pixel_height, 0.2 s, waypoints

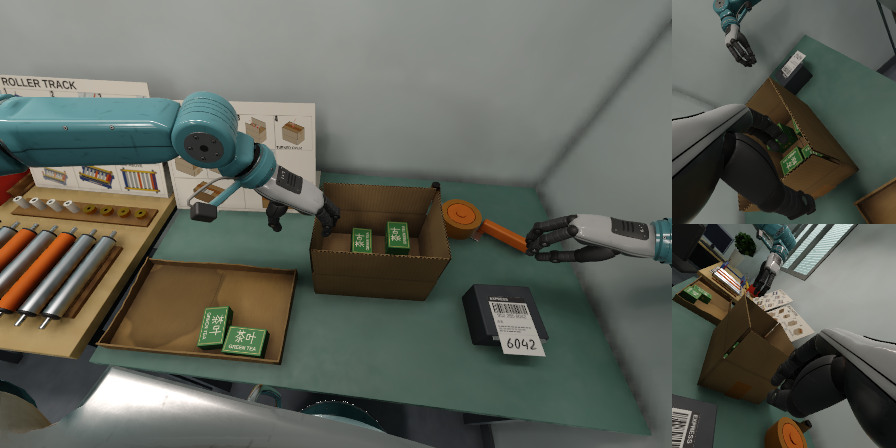R 365 417 261, -37 91 21, -79 -42 45, 6, tips 15 37 124, 21 57 126, 4 58 125. L -62 389 295, -7 99 12, -100 -7 1, 71, tips 15 -4 124, 21 -89 125, 4 -90 125. Base. Head 12 52. Camera 624, 0 79 62, 100 0 0

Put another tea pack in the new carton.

R538251207500500500501t500499500i500501499m500500499 L268244220498497503501t500500500i500500500m500500500 B500500500 E499500
